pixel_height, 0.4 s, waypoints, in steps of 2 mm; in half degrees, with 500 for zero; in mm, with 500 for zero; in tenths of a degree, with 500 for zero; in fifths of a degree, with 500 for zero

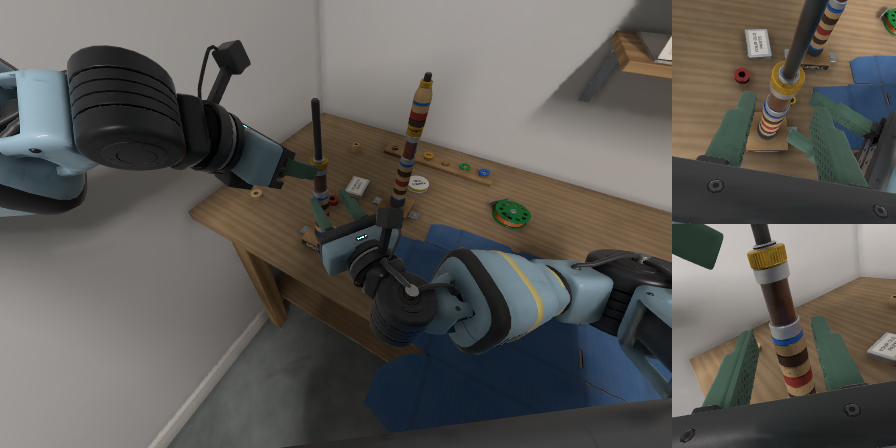R -10 306 318, -43 0 90, 90 0 43, 43. L -58 232 322, 51 64 57, 74 0 -67, 43. Base. Head -6 49. Camera 1259, 0 75 66, 100 0 0

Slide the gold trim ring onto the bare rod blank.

R335209476500500500500 L284166517500500500500 B500500500 E500500
